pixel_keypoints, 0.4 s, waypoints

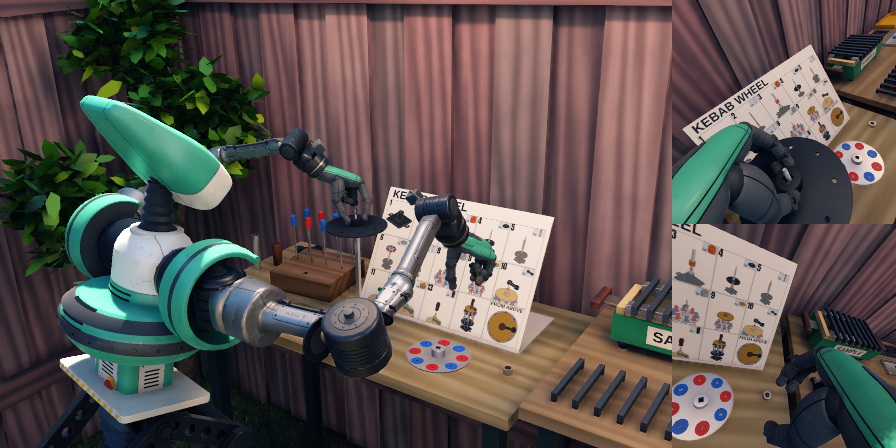R 262 115 1478, -4 87 49, 89 -20 42, 41, tips 15 19 124, 23 75 126, 6 75 125, -10 40 66, -22 40 59. L 45 -16 1702, 22 98 1, -91 20 -36, 24, tips 14 -27 124, 23 -66 126, 5 -66 125, -10 -43 56, -22 -42 51. Base. Camera 888, -5 -93 -36

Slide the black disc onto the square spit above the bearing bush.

R635507500616587501638578499t500500500i500500500m500499500r500500499l500500500 L510493528515567530526564526t503475492i498514496m500511496r500500500l501501500 B500500500
